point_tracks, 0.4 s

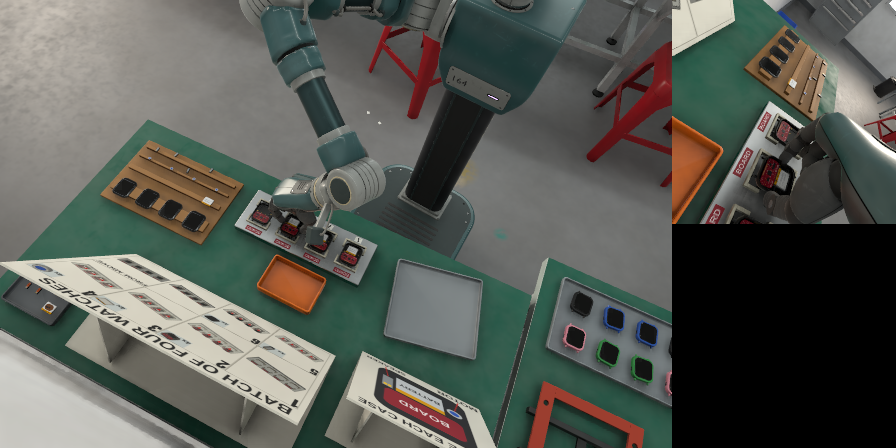R -86 -2 907, -9 48 87, -89 -43 15, 21, tips 15 22 124, 16 70 125, 6 45 62, -10 42 56, -22 42 51. Base. Camera 827, 9 -48 -87
0: (291.4, 188.2, 0.802)
1: (300.3, 226.4, 0.904)
2: (281.8, 217.5, 0.910)
3: (0.015, 0.022, 0.124)
4: (0.016, 0.070, 0.125)
5: (0.006, 0.045, 0.062)
6: (-0.010, 0.042, 0.056)
7: (-0.022, 0.042, 0.051)
base: (0.000, 0.000, 0.000)

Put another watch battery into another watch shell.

0: (291.2, 190.0, 0.807)
1: (296.6, 226.2, 0.909)
2: (285.1, 220.6, 0.913)
3: (0.016, 0.030, 0.122)
4: (0.016, 0.062, 0.123)
5: (0.006, 0.044, 0.063)
6: (-0.010, 0.042, 0.057)
7: (-0.021, 0.041, 0.052)
